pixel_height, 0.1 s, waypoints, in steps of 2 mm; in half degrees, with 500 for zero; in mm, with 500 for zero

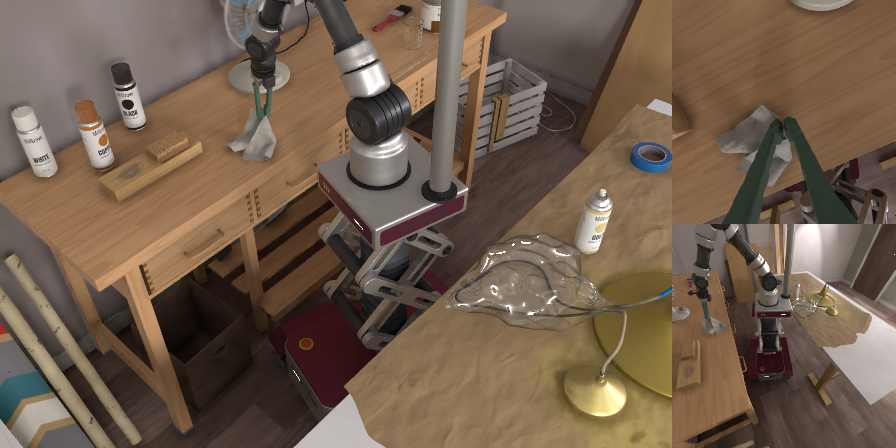R -255 1178 1715, -11 98 16, 85 1 53, 1. Camera 2111, -2 69 72, 100 3 0

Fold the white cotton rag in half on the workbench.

R268112458493506495499
